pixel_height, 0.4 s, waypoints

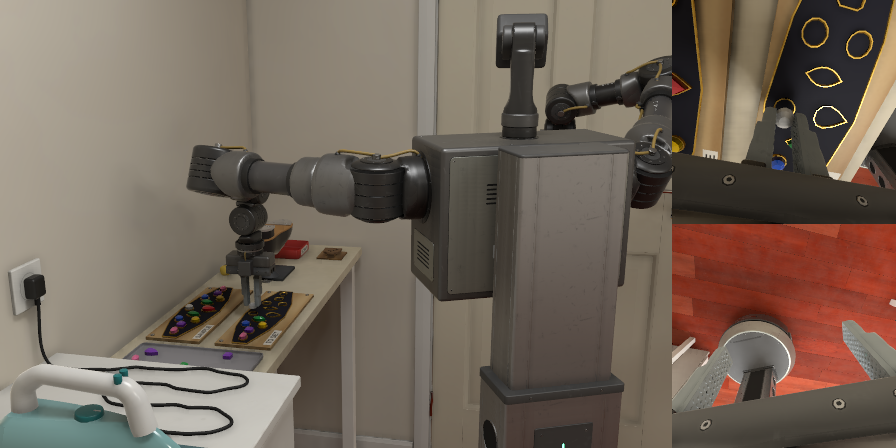R 552 456 1874, 0 100 0, 98 0 19, 110. L -214 632 1747, 0 100 0, 97 0 -23, 17. Base. Camera 679, 0 24 97, 100 2 0

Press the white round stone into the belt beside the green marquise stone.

R554213223 L252307028500500500483 B500500500
